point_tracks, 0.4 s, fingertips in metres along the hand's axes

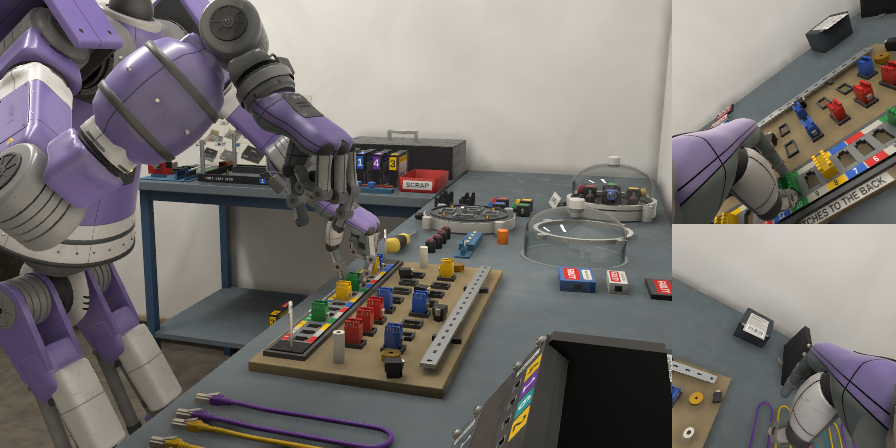R -17 -8 822, 0 98 21, 82 12 -56, 19, tips 14 23 124, 15 70 126, 7 44 74, -10 40 66. L 31 83 1214, 3 98 20, -95 -3 30, 7, tips 15 -31 123, 16 -60 125, 6 -45 63, -10 -43 56. Base. Camera 384, 0 -98 -21
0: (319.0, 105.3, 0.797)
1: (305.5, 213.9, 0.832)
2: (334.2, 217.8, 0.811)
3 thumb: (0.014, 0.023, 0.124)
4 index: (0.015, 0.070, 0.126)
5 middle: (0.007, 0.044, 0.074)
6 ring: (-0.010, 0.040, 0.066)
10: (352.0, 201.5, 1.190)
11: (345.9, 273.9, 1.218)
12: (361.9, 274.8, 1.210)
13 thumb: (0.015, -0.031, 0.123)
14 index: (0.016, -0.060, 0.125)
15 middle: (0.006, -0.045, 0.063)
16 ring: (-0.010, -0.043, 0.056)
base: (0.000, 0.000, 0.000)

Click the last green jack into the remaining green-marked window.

0: (318.9, 105.3, 0.797)
1: (305.4, 214.0, 0.832)
2: (334.2, 217.9, 0.811)
3 thumb: (0.015, 0.023, 0.124)
4 index: (0.015, 0.070, 0.125)
5 middle: (0.006, 0.043, 0.074)
10: (352.0, 200.8, 1.189)
11: (344.6, 273.2, 1.219)
12: (363.1, 274.2, 1.209)
13 thumb: (0.015, -0.027, 0.124)
14 index: (0.016, -0.064, 0.125)
